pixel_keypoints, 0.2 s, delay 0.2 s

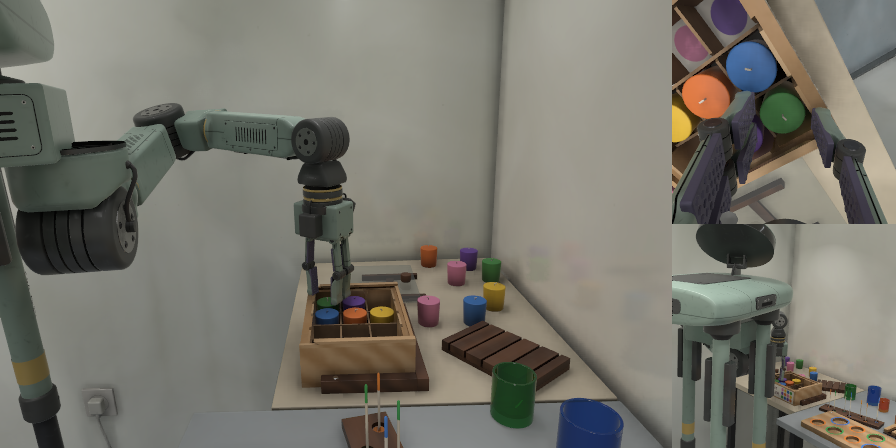R -16 106 785, 3 96 26, -84 -12 53, 44. Base. Camera 386, -4 -96 -26

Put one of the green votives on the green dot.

R489475496509584494475573498 B500500500
